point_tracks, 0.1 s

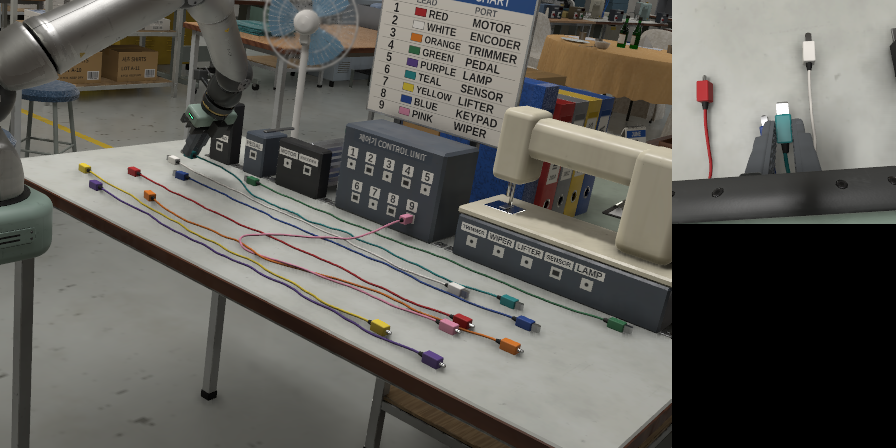R -321 -166 1906, -49 66 57, 66 -16 74, 15. Base. Camera 1364, 14 -94 -32
0: (213.1, 108.8, 1.837)
1: (185.0, 149.0, 1.893)
2: (197.2, 147.6, 1.919)
base: (0.000, 0.000, 0.000)

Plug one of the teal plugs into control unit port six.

0: (215.3, 104.4, 1.792)
1: (192.4, 144.9, 1.861)
2: (200.3, 144.5, 1.874)
